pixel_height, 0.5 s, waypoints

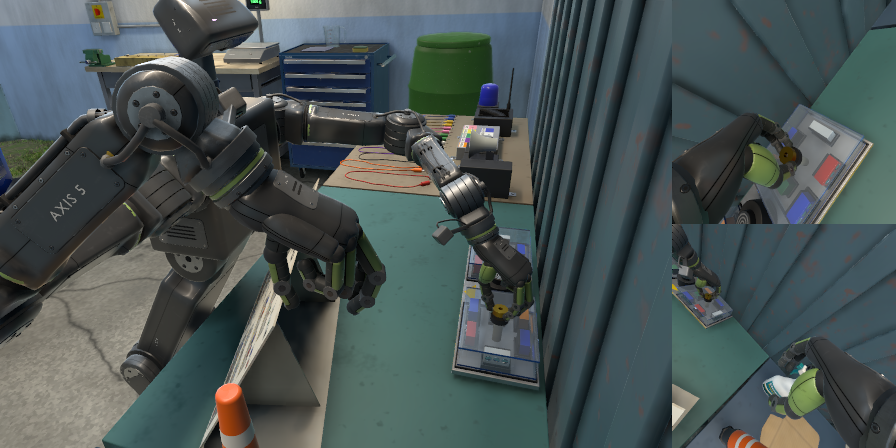R -27 278 366, 0 100 0, 100 0 -5, 46, tips 15 16 124, 24 77 126, 6 77 125, -10 40 66, -21 39 59. L 278 567 687, -1 100 1, -76 -1 65, 18, tips 16 -31 124, 25 -64 125, 6 -63 124, -10 -40 60, -21 -40 54. Base. Camera 660, -2 48 88, 100 5 0

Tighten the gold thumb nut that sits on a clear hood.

R322295382500500500500t500499500i500500500r500500500l500500500 L500306096498586501485t501478491i497513496m500510496r500499497l500498497 B500500500
